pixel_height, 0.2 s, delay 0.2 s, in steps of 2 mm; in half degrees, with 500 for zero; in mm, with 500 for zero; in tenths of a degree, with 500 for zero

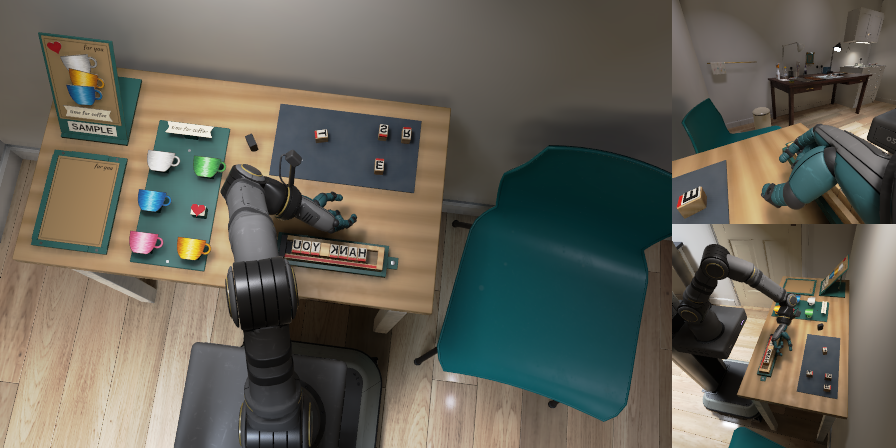R 26 1191 336, 59 69 41, 58 0 -82, 20, tips 13 16 104, 12 62 105, 6 36 62. Base. Camera 2068, 1 97 25, 100 -1 0

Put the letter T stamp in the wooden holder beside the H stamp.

R336185438504460496501t499500500i500499500m500500500 B500500500
